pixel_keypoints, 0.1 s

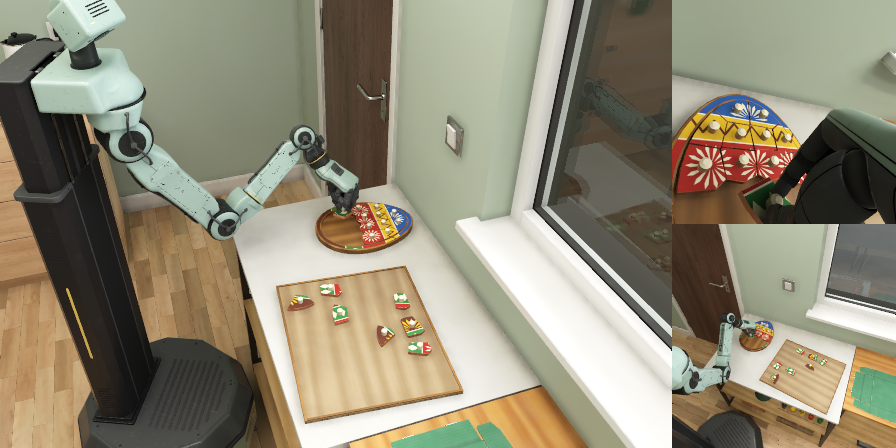R 26 -56 2041, 1 80 60, 92 23 -32, 3, tips 20 40 148, 22 69 150, 9 54 76, -13 52 67. Base. Camera 2025, -2 -80 -60

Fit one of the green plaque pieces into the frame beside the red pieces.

R505415518504462517507463517t501510497i502491497m500500500r500500500 B500500500
